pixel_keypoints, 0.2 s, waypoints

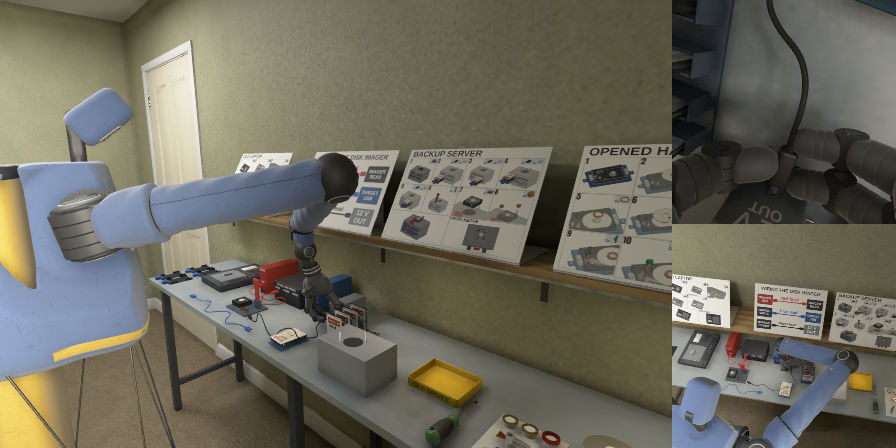R -26 339 1393, 30 94 18, -81 15 57, 7, tips 0 -15 158, 15 15 160, -15 12 160. Base. Camera 621, -3 -98 -18

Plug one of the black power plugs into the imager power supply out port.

R483594501495640504491640499t500505498i500494497m500495497 B500500500
